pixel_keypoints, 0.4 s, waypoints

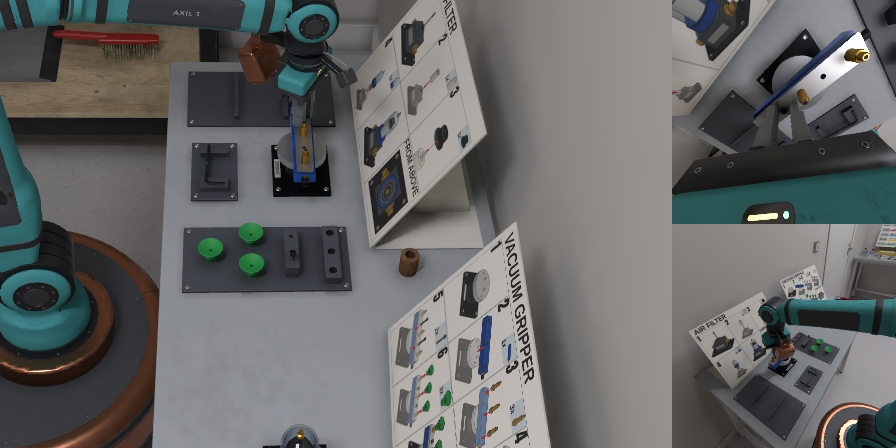R -57 -185 1872, -7 67 74, -43 65 -63, 17. Camera 1370, 7 -67 -74

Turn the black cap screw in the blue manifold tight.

R469256500469332497463342503
